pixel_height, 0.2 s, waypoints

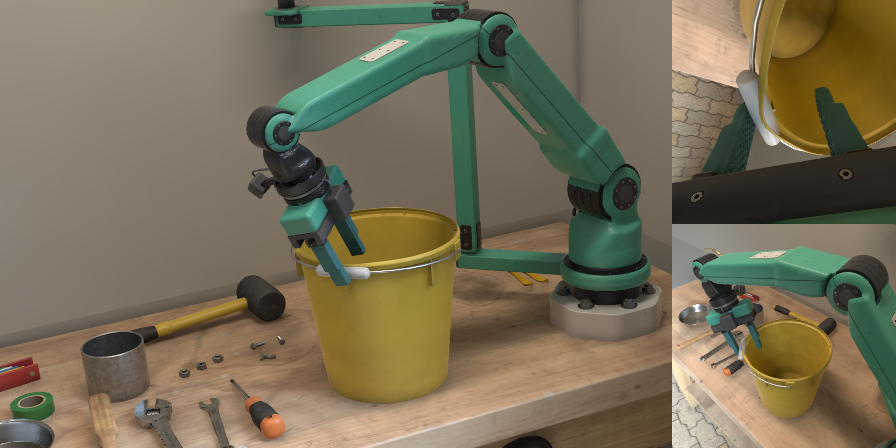R -32 525 1405, 35 91 21, 37 -34 86, 52. Camera 748, -3 32 95, 100 9 0

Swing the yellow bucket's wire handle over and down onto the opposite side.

R347273206500500500500
